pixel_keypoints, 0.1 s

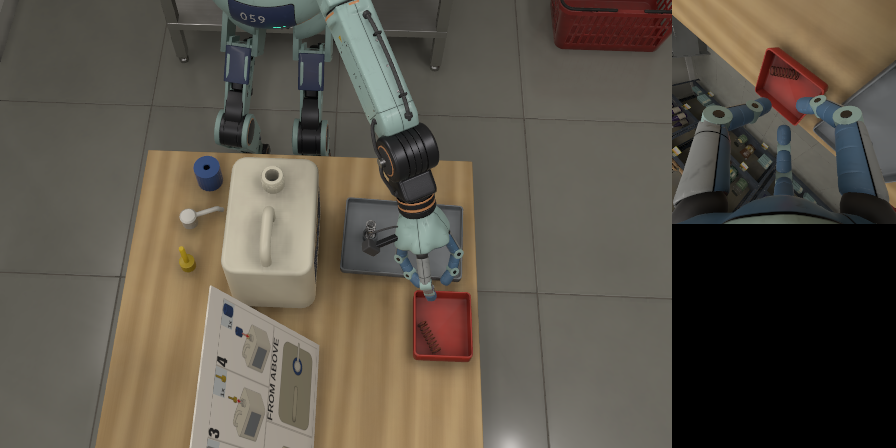R 159 99 1298, 21 82 53, 15 -56 81, 34, tips 0 -25 146, 22 12 146, -22 12 146. Camera 1310, -1 -45 -89

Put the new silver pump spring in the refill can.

R572478497576578506581543506t500500500i500500500m500500500
